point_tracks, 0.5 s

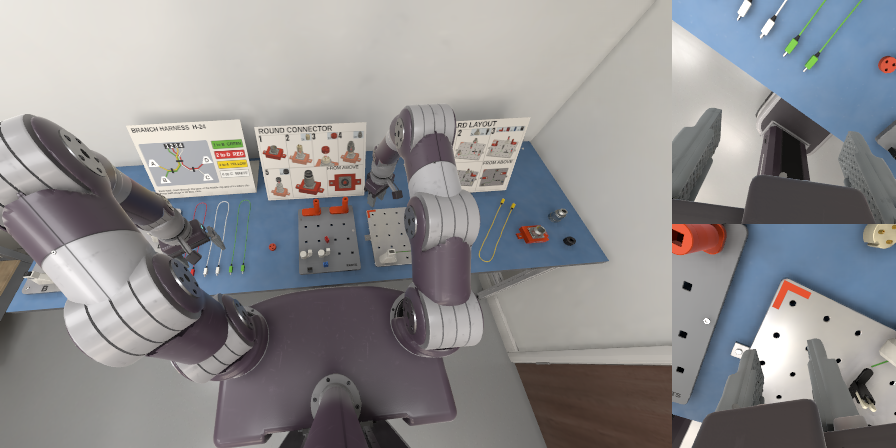R 146 -91 901, 1 49 87, 76 -58 31, 37. L -376 83 691, 0 49 87, 85 -46 26, 94. Base. Camera 871, 0 -49 -87
0: (379.5, 177.2, 0.796)
1: (369.2, 202.6, 0.892)
2: (380.0, 194.2, 0.909)
10: (178.5, 233.3, 0.587)
11: (221.6, 242.7, 0.706)
12: (181.7, 262.5, 0.677)
base: (0.000, 0.000, 0.000)

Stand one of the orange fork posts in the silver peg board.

0: (347.5, 173.3, 0.825)
1: (338.4, 195.0, 0.928)
2: (353.9, 193.3, 0.932)
10: (178.2, 233.4, 0.587)
11: (221.4, 242.8, 0.706)
12: (181.5, 262.6, 0.677)
